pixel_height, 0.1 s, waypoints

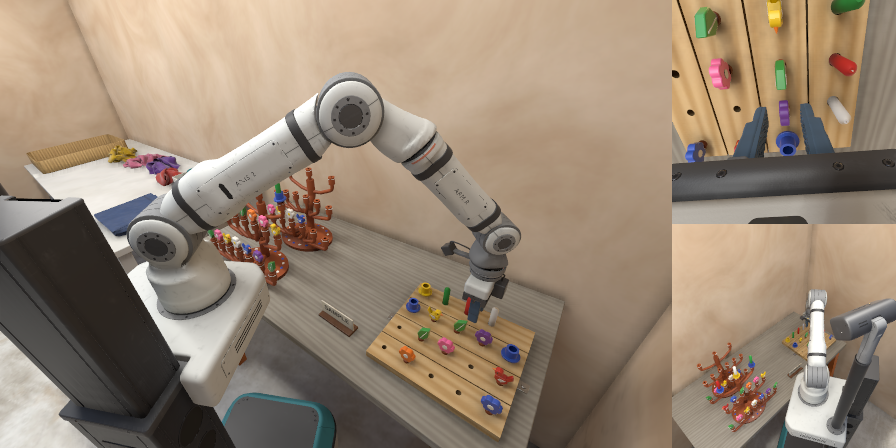R 288 571 489, 1 100 0, 64 0 77, 32. Base. Camera 667, -4 53 85, 100 8 0

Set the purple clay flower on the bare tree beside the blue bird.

R483316089500498500500 B501500500
